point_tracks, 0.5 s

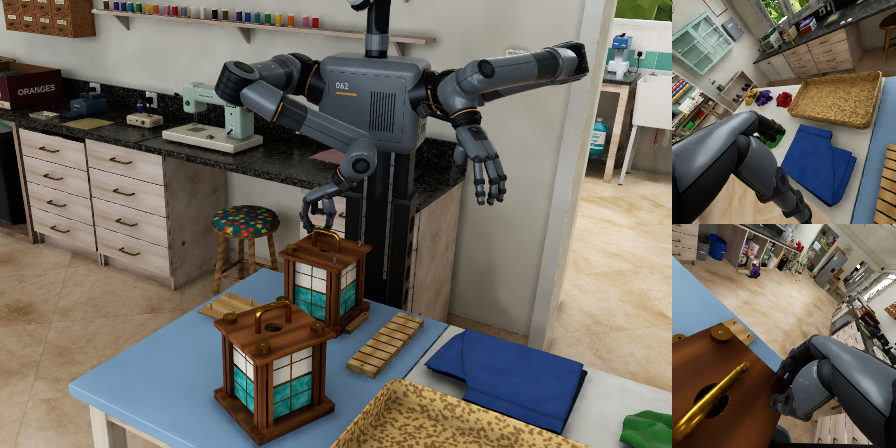R -46 10 1644, -2 93 37, -92 -16 35, 24, tips 17 26 124, 25 67 125, 6 67 124, -13 41 66. L 287 -74 1383, -5 93 37, -43 -36 83, 96, tips 17 13 122, 29 -106 123, 6 -107 125, -18 -107 121. Base. Camera 824, 3 -93 -37
0: (317.8, 182.5, 1.599)
1: (325.1, 228.6, 1.636)
2: (309.3, 225.7, 1.651)
3: (0.017, 0.026, 0.124)
4: (0.025, 0.067, 0.125)
5: (0.006, 0.067, 0.124)
6: (-0.013, 0.041, 0.066)
10: (475.3, 134.0, 1.338)
11: (452.7, 180.4, 1.431)
12: (485.0, 197.2, 1.335)
13: (0.017, 0.013, 0.122)
14: (0.029, -0.106, 0.123)
15: (0.006, -0.107, 0.125)
16: (-0.018, -0.107, 0.121)
base: (0.000, 0.000, 0.000)

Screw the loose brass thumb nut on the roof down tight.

0: (318.2, 182.2, 1.600)
1: (318.6, 228.6, 1.633)
2: (315.5, 225.4, 1.653)
3: (0.020, 0.058, 0.112)
4: (0.024, 0.050, 0.119)
5: (0.006, 0.052, 0.119)
6: (-0.013, 0.041, 0.061)
10: (475.0, 134.0, 1.338)
11: (452.4, 180.3, 1.431)
12: (484.6, 197.2, 1.334)
